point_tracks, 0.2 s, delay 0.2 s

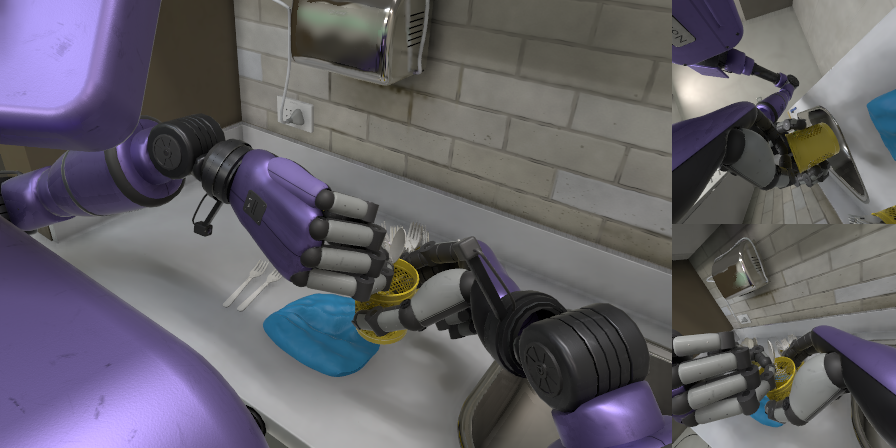R 74 107 808, -72 25 64, 50 -45 74, 80, tips 27 28 218, 41 133 219, 11 134 219, -17 75 98, -39 73 88. L 77 53 780, 92 22 33, -17 -52 84, 0, tips 30 -70 195, 32 -97 197, 11 -77 118, -18 -72 105, -38 -71 96. Camera 1537, 2 -85 -53
0: (456.2, 281.1, 0.731)
1: (369.8, 315.9, 0.771)
2: (399.3, 278.5, 0.845)
3: (0.027, 0.028, 0.218)
4: (0.041, 0.133, 0.219)
5: (0.011, 0.134, 0.219)
6: (-0.017, 0.075, 0.098)
7: (-0.039, 0.073, 0.088)
10: (309.9, 242.9, 0.740)
11: (387.4, 256.6, 0.788)
12: (391.1, 264.8, 0.771)
13: (0.030, -0.070, 0.195)
14: (0.032, -0.097, 0.197)
15: (0.011, -0.077, 0.118)
16: (-0.018, -0.072, 0.105)
17: (-0.038, -0.071, 0.096)

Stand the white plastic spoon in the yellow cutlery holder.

0: (456.3, 281.1, 0.731)
1: (372.2, 312.9, 0.776)
2: (397.4, 281.0, 0.839)
3: (0.028, 0.037, 0.217)
4: (0.041, 0.129, 0.219)
5: (0.011, 0.129, 0.218)
6: (-0.018, 0.076, 0.097)
7: (-0.038, 0.073, 0.089)
10: (310.0, 242.6, 0.740)
11: (385.6, 252.5, 0.797)
12: (393.0, 269.1, 0.763)
13: (0.028, -0.047, 0.197)
14: (0.029, -0.117, 0.197)
15: (0.011, -0.079, 0.124)
16: (-0.018, -0.069, 0.111)
17: (-0.038, -0.070, 0.099)
